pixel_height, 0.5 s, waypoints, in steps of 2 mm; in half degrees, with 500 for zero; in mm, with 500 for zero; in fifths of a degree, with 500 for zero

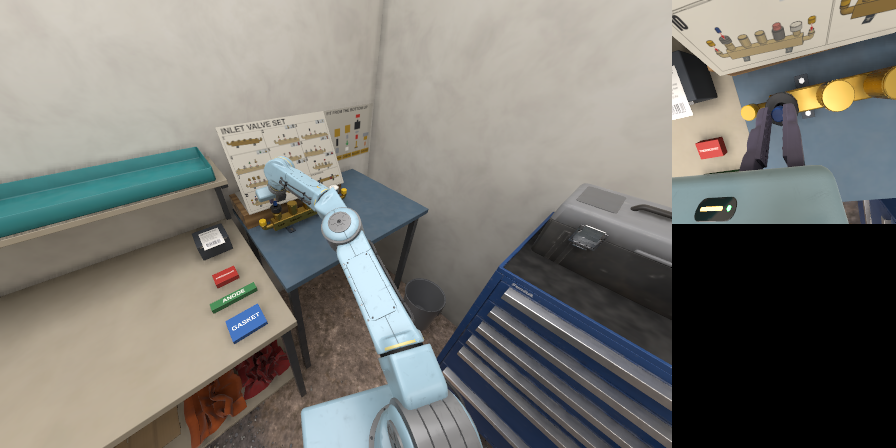R -242 484 774, -30 85 44, 83 0 56, 14. Head -13 38. Camera 1464, 0 62 78, 100 0 0

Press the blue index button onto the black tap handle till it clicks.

R276202480500501500486 E500499
